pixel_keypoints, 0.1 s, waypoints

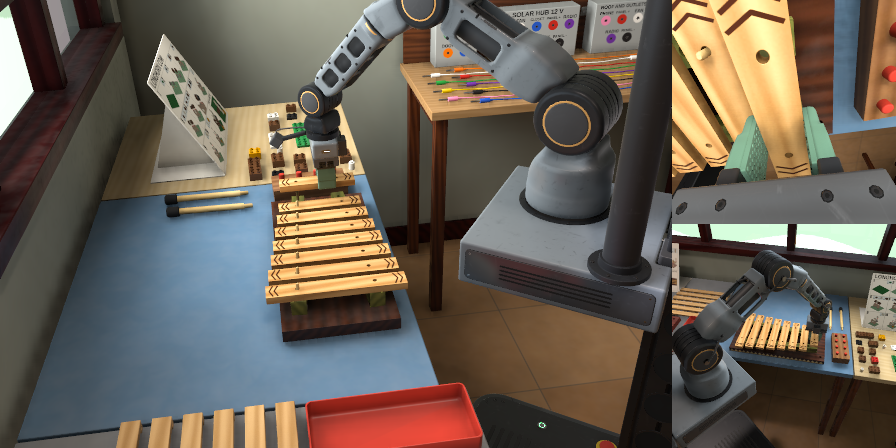R -22 -100 1526, 5 86 51, -12 -51 85, 35. Base. Camera 805, -5 -86 -52

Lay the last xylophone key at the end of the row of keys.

R485366507490444516489437497 B499500500
